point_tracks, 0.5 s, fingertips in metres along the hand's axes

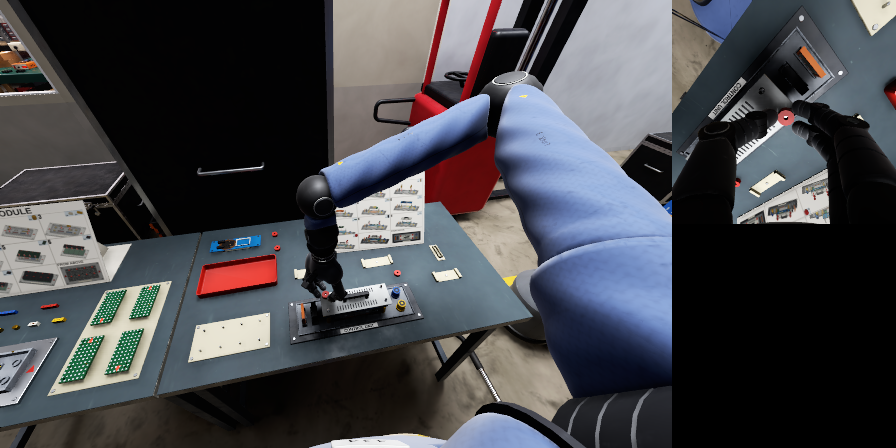R -31 210 751, 1 73 69, -81 -40 43, 18, tips 0 -20 176, 15 19 178, -15 22 178. Base. Head -12 43. Camera 774, 0 -73 -69
0: (323.2, 268.5, 0.668)
1: (329.7, 295.4, 0.743)
2: (319.9, 288.8, 0.759)
3 thumb: (0.000, -0.020, 0.176)
4 index: (0.015, 0.019, 0.178)
5 middle: (-0.015, 0.022, 0.178)
base: (0.000, 0.000, 0.000)
head: (-0.202, 0.749)

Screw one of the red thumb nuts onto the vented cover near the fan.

0: (323.3, 267.0, 0.667)
1: (332.0, 288.7, 0.755)
2: (317.4, 293.1, 0.744)
3 thumb: (0.000, -0.025, 0.176)
4 index: (0.015, 0.023, 0.178)
5 middle: (-0.015, 0.024, 0.178)
head: (-0.204, 0.750)
